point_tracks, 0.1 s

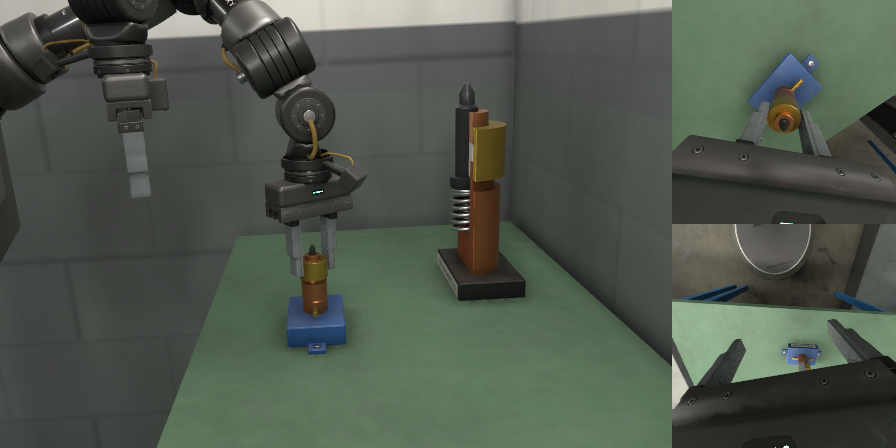R -236 -56 744, 5 96 28, -32 -25 91, 110. L -32 55 868, 4 96 28, -85 19 -50, 39. Base. Camera 1246, -5 -96 -28
0: (123.0, 72.9, 0.710)
1: (139.2, 186.7, 0.685)
2: (135.6, 166.7, 0.803)
10: (307.2, 178.0, 0.834)
11: (293.2, 266.9, 0.853)
12: (330.0, 257.6, 0.883)
base: (0.000, 0.000, 0.000)

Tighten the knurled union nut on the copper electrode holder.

0: (122.8, 73.2, 0.710)
1: (139.0, 187.1, 0.685)
2: (135.5, 167.0, 0.803)
10: (306.8, 178.2, 0.833)
11: (304.7, 263.5, 0.864)
12: (318.6, 261.5, 0.869)
